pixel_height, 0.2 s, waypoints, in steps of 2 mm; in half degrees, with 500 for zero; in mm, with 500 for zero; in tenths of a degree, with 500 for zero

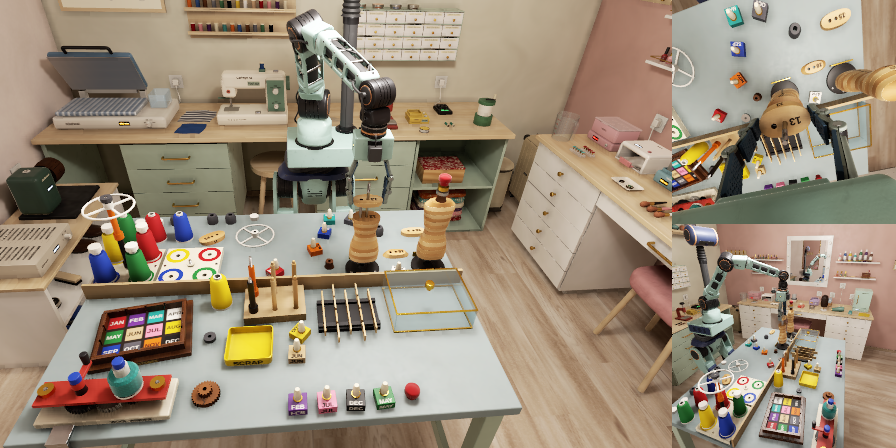R 102 567 958, 0 100 1, 100 0 8, 81. Base. Camera 1683, 2 57 82, 100 -3 0

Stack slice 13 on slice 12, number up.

R366208537499500499492 B500500500
